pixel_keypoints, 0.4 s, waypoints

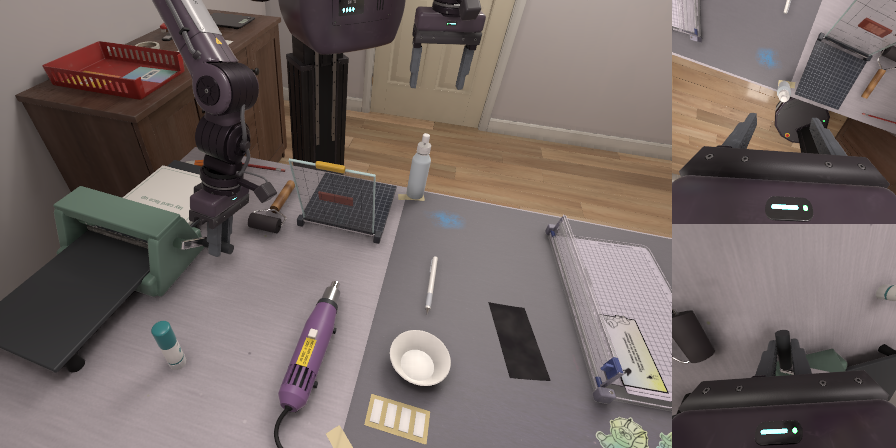R -214 39 718, -18 84 51, -33 44 -84, 19. L 191 -271 738, -2 74 67, -100 -4 1, 77. Camera 564, 2 -74 -67

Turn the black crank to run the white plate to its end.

R372490473376566474365582480 L614181501575283501625287501
